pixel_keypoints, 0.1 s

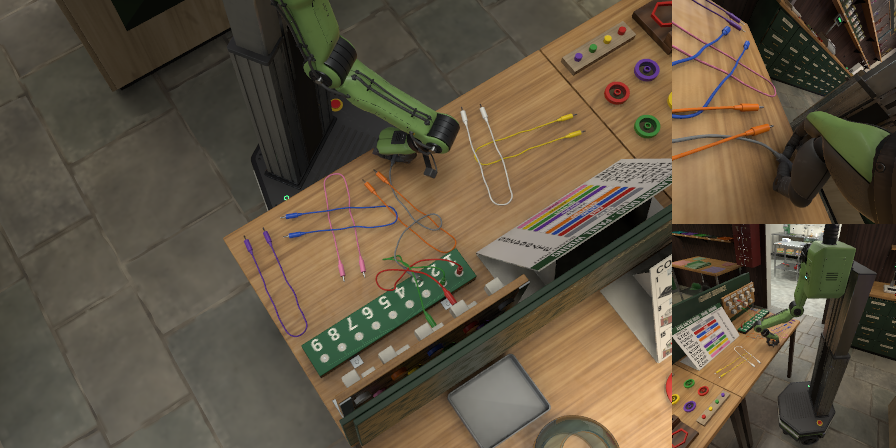R 139 -158 1874, 9 23 97, -96 -23 15, 0, tips 18 35 105, 19 55 107, 6 45 63, -10 43 56. Base. Camera 2512, -6 -36 -93

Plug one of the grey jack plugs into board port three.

R555375502559401502553399501t502517490i504482488m500500501r500500500 B500500500
